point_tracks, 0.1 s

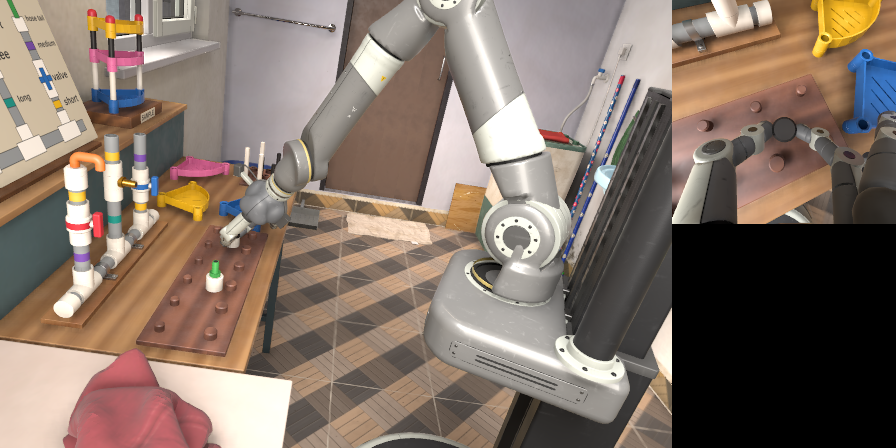R -233 25 1100, -62 54 57, 45 -35 82, 26, tips 0 -26 175, 30 121 161, 0 24 177, -30 120 161. Base. Camera 544, 15 -90 -42
0: (261.8, 204.5, 1.032)
1: (227.8, 237.7, 1.081)
2: (240.2, 230.3, 1.119)
3: (0.000, -0.026, 0.175)
4: (0.030, 0.121, 0.161)
5: (0.000, 0.024, 0.177)
6: (-0.030, 0.120, 0.161)
base: (0.000, 0.000, 0.000)

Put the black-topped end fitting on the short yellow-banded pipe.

0: (262.1, 201.6, 1.029)
1: (230.1, 233.7, 1.084)
2: (238.3, 228.9, 1.109)
3: (0.000, 0.002, 0.163)
4: (0.030, 0.113, 0.167)
5: (0.000, -0.016, 0.158)
6: (-0.030, 0.111, 0.168)
